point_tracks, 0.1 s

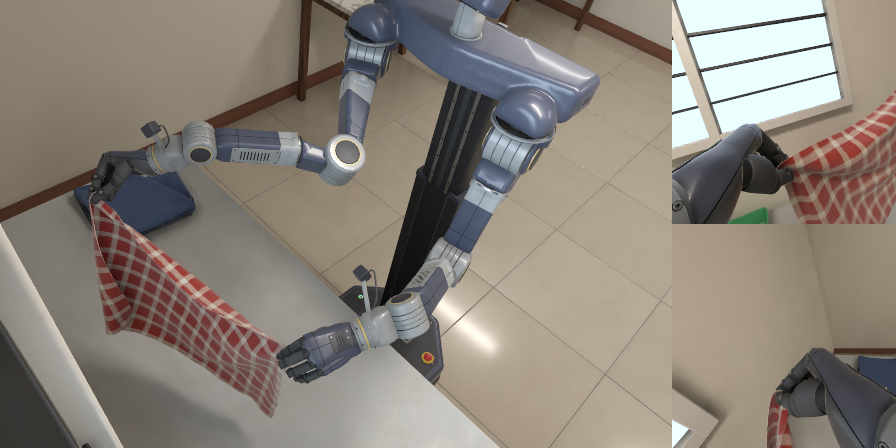R -485 -57 1076, -58 81 -11, -78 -51 36, 0, tips 13 42 124, 17 51 125, 4 51 125, -12 47 122, -27 49 109. L -93 244 986, -75 43 51, 55 -3 83, 0, tips 14 -40 125, 20 -51 126, 5 -50 125, -13 -47 121, -28 -49 109. Base. Camera 1293, 10 -67 -74
0: (130.7, 147.4, 1.089)
1: (96.8, 197.3, 1.073)
2: (90.6, 192.4, 1.080)
3: (0.013, 0.042, 0.124)
4: (0.017, 0.051, 0.125)
5: (0.004, 0.051, 0.125)
6: (-0.012, 0.047, 0.122)
7: (-0.027, 0.049, 0.109)
10: (333.2, 334.4, 0.925)
11: (288.0, 354.4, 0.994)
12: (281.2, 356.9, 0.978)
13: (0.014, -0.040, 0.125)
14: (0.020, -0.051, 0.126)
15: (0.005, -0.050, 0.125)
16: (-0.013, -0.047, 0.121)
17: (-0.028, -0.049, 0.109)
base: (0.000, 0.000, 0.000)

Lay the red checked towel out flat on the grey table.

0: (130.8, 152.6, 1.109)
1: (97.7, 201.6, 1.096)
2: (91.8, 196.6, 1.103)
3: (0.018, 0.066, 0.114)
4: (0.020, 0.035, 0.119)
5: (0.004, 0.046, 0.122)
10: (323.3, 340.1, 0.902)
11: (277.7, 362.5, 0.969)
12: (270.5, 364.8, 0.952)
13: (0.017, -0.065, 0.114)
14: (0.019, -0.035, 0.120)
15: (0.004, -0.044, 0.122)
17: (-0.027, -0.049, 0.109)
